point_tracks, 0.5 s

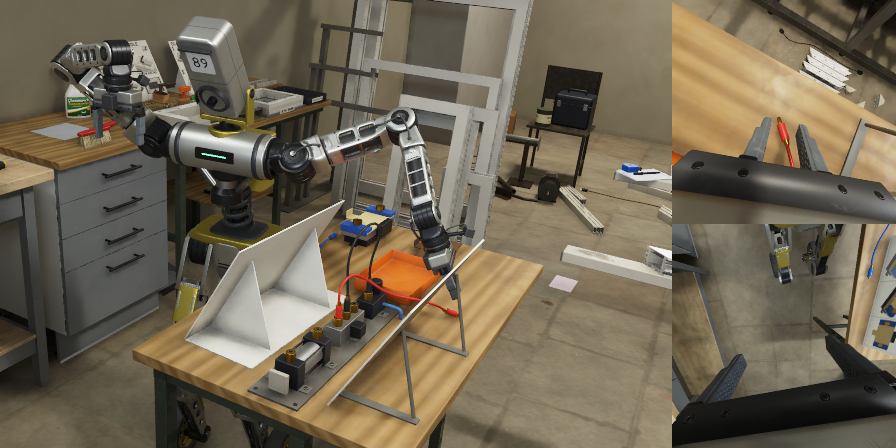R -547 -221 1790, -7 93 37, 94 19 -28, 110. L 302 169 1788, 38 90 20, -24 30 -92, 35. Base. Camera 865, 7 -93 -37
0: (116.7, 88.3, 1.746)
1: (96.9, 131.8, 1.809)
2: (140.8, 139.6, 1.772)
10: (437.8, 247.5, 1.764)
11: (453.7, 294.4, 1.763)
12: (455.5, 285.8, 1.813)
base: (0.000, 0.000, 0.000)

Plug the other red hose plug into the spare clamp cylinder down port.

0: (116.7, 88.4, 1.746)
1: (96.9, 131.8, 1.808)
2: (140.8, 139.7, 1.771)
10: (428.4, 264.2, 1.774)
11: (452.0, 307.4, 1.771)
12: (446.1, 301.9, 1.823)
